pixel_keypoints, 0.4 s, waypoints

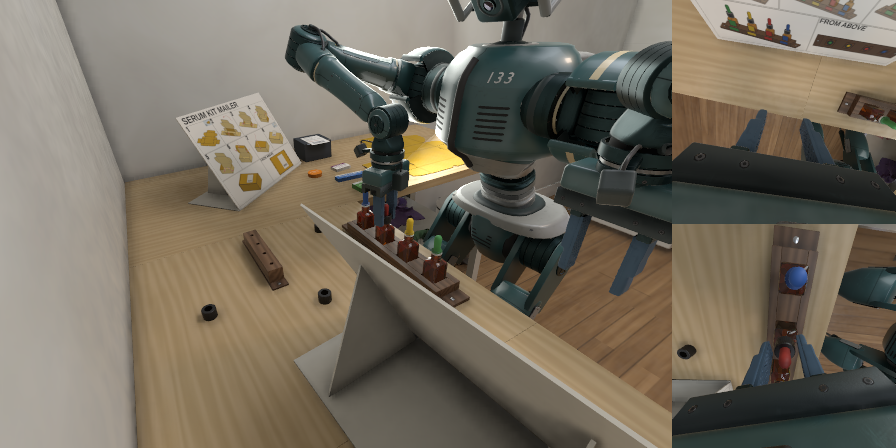R 109 -16 762, 4 87 49, 66 -39 65, 35. L 305 55 405, 4 87 49, -49 -41 77, 47. Base. Camera 454, -4 -87 -49

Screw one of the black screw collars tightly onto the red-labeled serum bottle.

R549411501551497493544480508 L793425500
